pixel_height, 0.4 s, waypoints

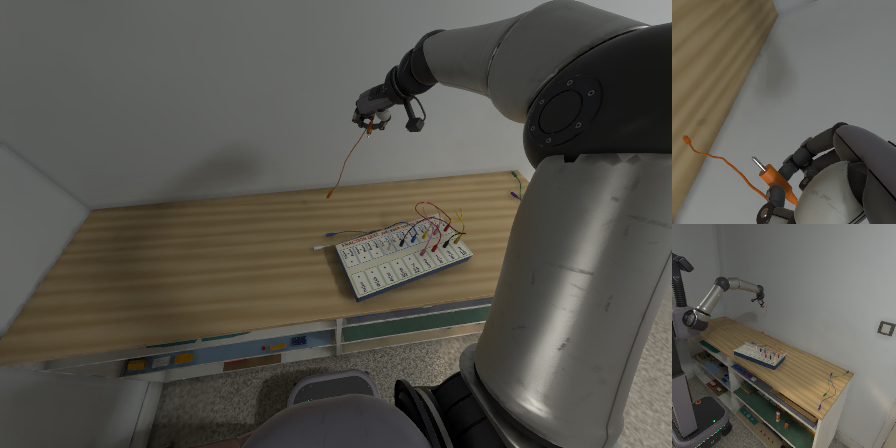R 82 284 513, 13 91 40, -96 0 29, 1, tips 15 29 90, 16 47 91, 6 38 53, -8 36 47. Base. Head -8 52. Camera 675, 0 79 61, 100 0 0

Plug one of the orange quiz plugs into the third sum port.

R370127391500500500499t502515493i504484488m500500500r500500500 B500501500
